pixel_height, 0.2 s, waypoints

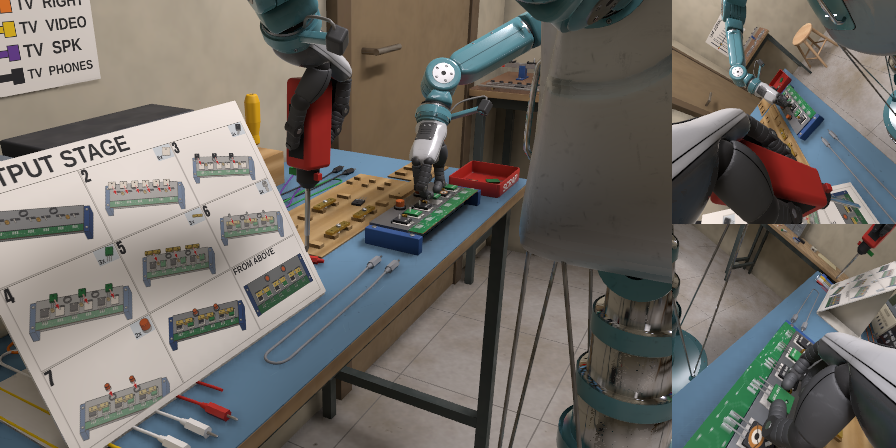R 171 411 1143, 10 99 -5, -51 1 -86, 7, tips 18 31 107, 18 61 108, 7 45 64. L -25 205 800, -15 99 9, -51 0 -86, 35, tips 3 -13 123, 22 -62 125, 3 -66 126. Base. Camera 453, 0 37 93, 100 1 0

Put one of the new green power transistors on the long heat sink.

R431198039500500500493t500508496i501493496m500500500 L317134249500500500485t504475496i499512495m500509497 B500500500
